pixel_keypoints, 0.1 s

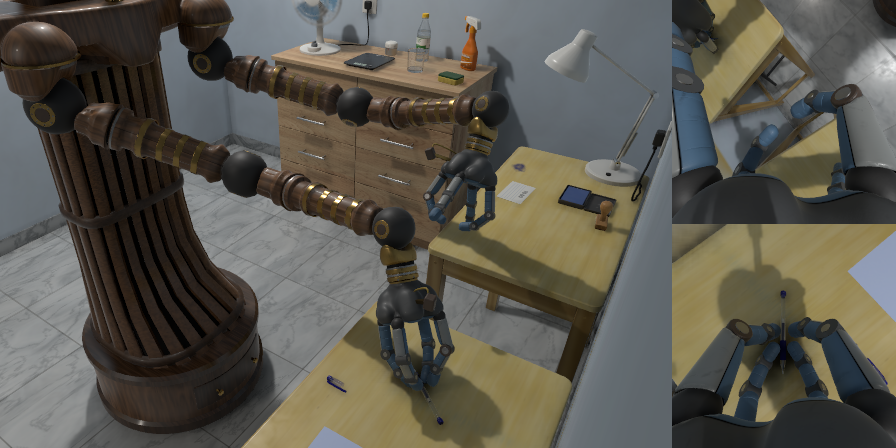R 158 285 981, 17 98 -7, -84 19 51, 22, tips 0 -20 179, 22 0 179, 0 21 179, -23 0 179. L 269 6 1228, -30 95 9, -83 -30 47, 32, tips 0 26 163, 143 0 160, 0 -26 163, -146 0 157. Camera 794, 0 -84 -54

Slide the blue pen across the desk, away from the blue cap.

R572631500592726502575727498t500505500i494500500m500495500r504500500 L630429500602496501625508499t500500500i504500496m500500500r499500500
